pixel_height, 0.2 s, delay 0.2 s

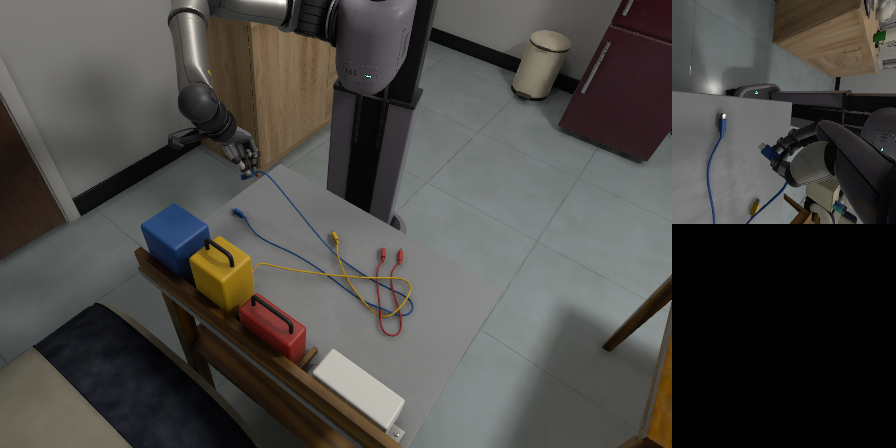R -143 656 748, 41 84 -36, 16 33 93, 3, tips 13 36 101, 20 52 107, 5 51 106, -8 34 56. Base. Camera 788, 5 73 68, 100 -7 0

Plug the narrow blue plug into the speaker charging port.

R245180121446464488497t501508497i499494499m500496499r500500500 B500500500
